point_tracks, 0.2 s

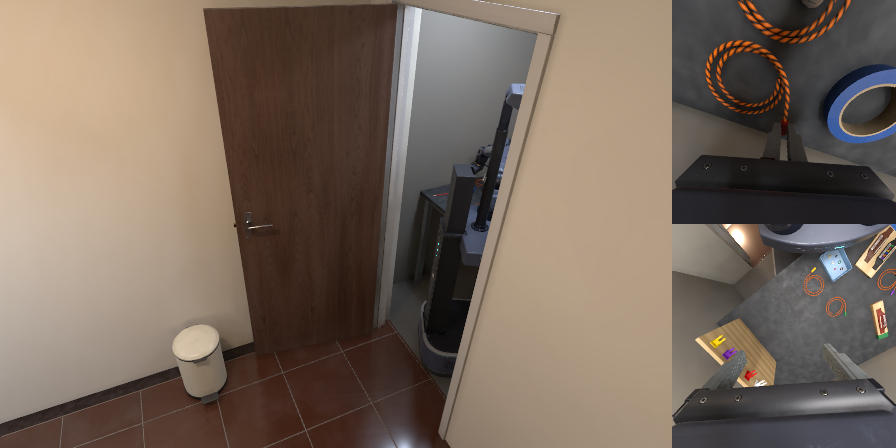R 1168 -141 1833, -1 83 56, 10 -55 83, 110. L 941 -316 2944, -18 70 69, -72 39 -58, 8. Base. Camera 2210, 1 -83 -56
0: (615.2, 165.2, 1.766)
1: (611.4, 197.9, 1.779)
2: (598.6, 183.2, 1.887)
10: (477.6, 163.8, 2.861)
11: (469.4, 178.1, 2.936)
12: (471.5, 176.8, 2.952)
base: (0.000, 0.000, 0.000)

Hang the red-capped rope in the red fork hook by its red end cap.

0: (615.3, 165.3, 1.766)
1: (611.4, 198.0, 1.779)
2: (598.7, 183.3, 1.887)
10: (480.2, 158.0, 2.836)
11: (471.8, 172.2, 2.915)
12: (473.4, 171.3, 2.927)
